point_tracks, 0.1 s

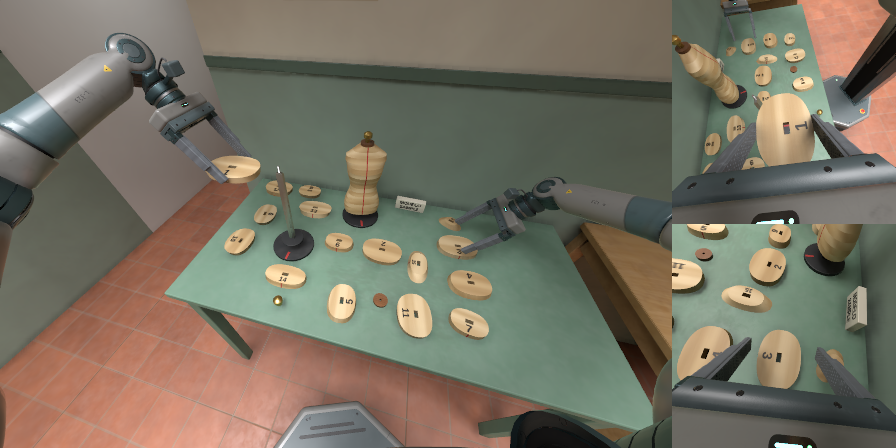R 440 38 798, -56 46 69, 18 -74 65, 119. L -256 -146 576, 57 67 48, -24 69 -68, 99. Base. Camera 667, 0 -70 -71
0: (498.1, 217.3, 0.715)
1: (465.6, 250.2, 0.753)
2: (458.5, 219.2, 0.842)
10: (191.6, 122.7, 0.519)
11: (219.0, 178.0, 0.535)
12: (245.0, 153.5, 0.616)
base: (0.000, 0.000, 0.000)

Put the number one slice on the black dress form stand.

10: (219.3, 104.6, 0.517)
11: (245.9, 160.4, 0.536)
12: (268.2, 138.8, 0.612)
